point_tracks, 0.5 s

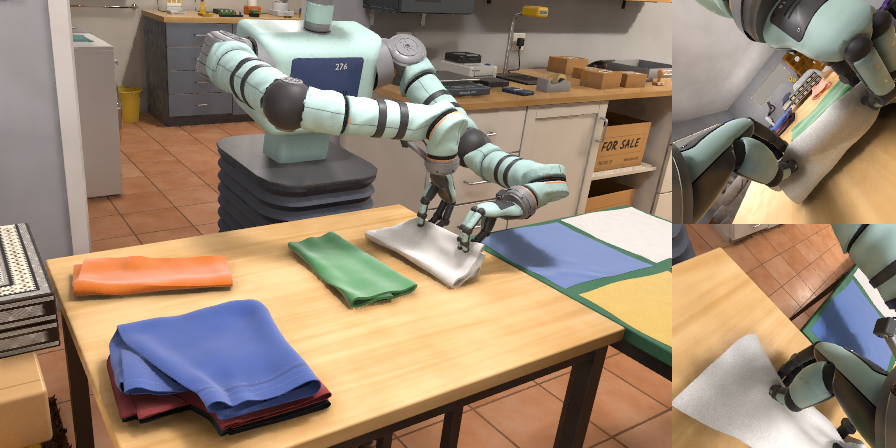R 175 0 1265, -50 86 9, 73 36 59, 6, tips 14 33 103, 18 51 104, 4 52 104. L 242 42 1172, -47 88 5, 68 33 65, 4, tips 14 -35 102, 18 -52 105, 4 -52 105. Base. Camera 1311, 6 -93 -37
0: (454.4, 170.0, 1.255)
1: (419.2, 220.5, 1.258)
2: (427.6, 225.2, 1.273)
3: (0.014, 0.033, 0.103)
4: (0.018, 0.051, 0.104)
5: (0.004, 0.052, 0.104)
10: (499.0, 188.3, 1.167)
11: (470.7, 248.0, 1.180)
12: (463.4, 244.0, 1.165)
13: (0.014, -0.035, 0.102)
14: (0.018, -0.052, 0.105)
15: (0.004, -0.052, 0.105)
base: (0.000, 0.000, 0.000)

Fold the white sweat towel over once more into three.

0: (464.5, 174.5, 1.274)
1: (430.1, 224.4, 1.276)
2: (436.3, 228.1, 1.288)
3: (0.015, 0.044, 0.098)
4: (0.017, 0.043, 0.101)
5: (0.004, 0.049, 0.103)
10: (509.2, 192.8, 1.186)
11: (480.0, 251.0, 1.196)
12: (474.3, 247.5, 1.183)
13: (0.014, -0.046, 0.098)
14: (0.017, -0.040, 0.101)
15: (0.003, -0.048, 0.103)
